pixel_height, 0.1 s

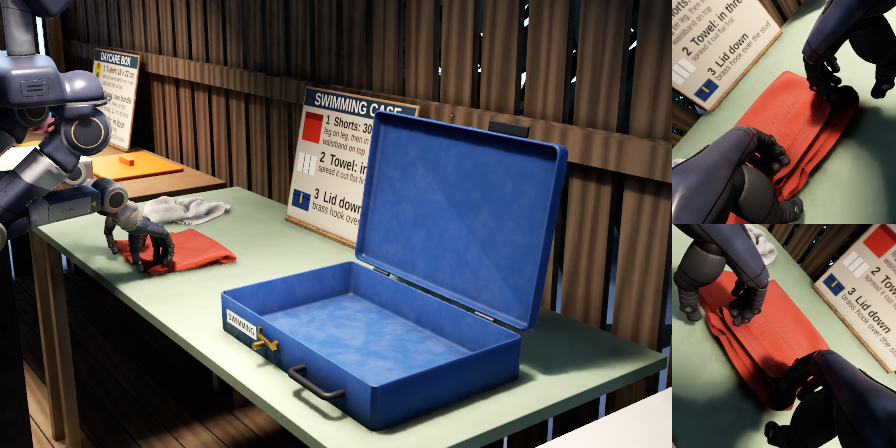R -467 682 2007, 2 100 3, 54 -4 84, 41, tips 15 19 124, 21 75 125, 4 75 125, -12 75 121, -28 76 110. L -550 682 2131, 3 100 1, -97 3 -23, 41, tips 15 -19 125, 21 -75 125, 4 -75 125, -13 -75 122, -28 -77 109. Base. Camera 716, 0 28 96, 100 1 0

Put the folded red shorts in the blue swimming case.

R148259044500500500501t500500500i500500500m500501501r500499500l500500500 L125243044500500500500t500500500i500500500m500500500r500500500l500500500 B500500500
